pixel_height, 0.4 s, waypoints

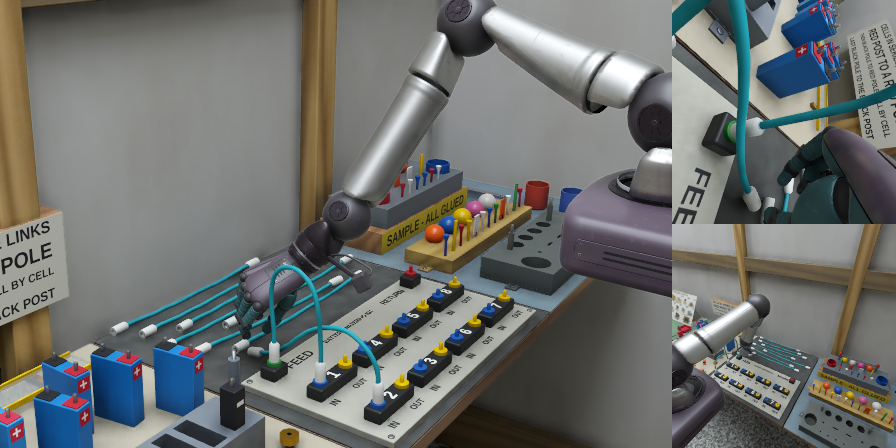R -107 658 1282, -28 91 32, -78 -2 -63, 12, tips 15 27 125, 15 66 125, 6 43 74, -10 40 66, -21 39 60. Base. Camera 714, 1 35 94, 100 -3 0

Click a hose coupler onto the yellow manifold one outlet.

R257350018508501504501t500500500i500500500m500500499r500500500l500500500 B500500500
